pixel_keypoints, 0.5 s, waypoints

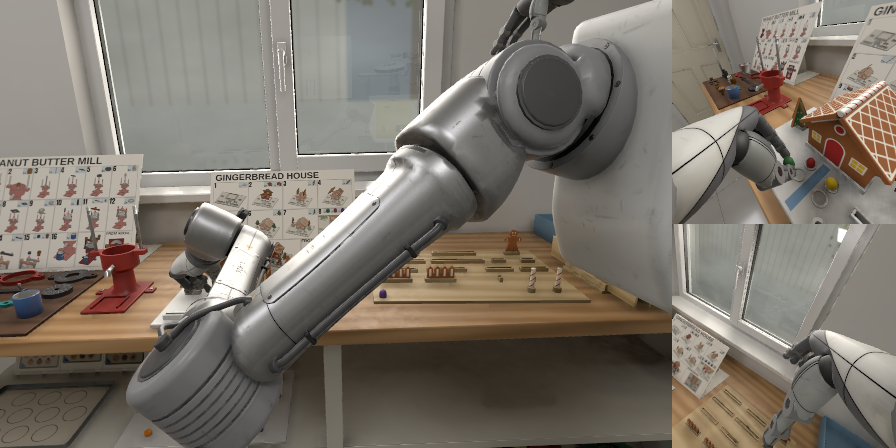R 383 -372 853, -28 88 38, -20 -44 87, 104, tips 9 -10 133, 25 112 135, 7 113 135, -11 113 131. L -264 137 840, 18 72 67, 93 8 -35, 4, tips 16 -36 134, 17 -64 135, 7 -49 68, -11 -46 60. Base. Camera 1281, -2 -96 -27

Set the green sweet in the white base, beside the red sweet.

R702152500 L360558534386613532379610529t501487496i502511496m500500500r500501501 B500500500
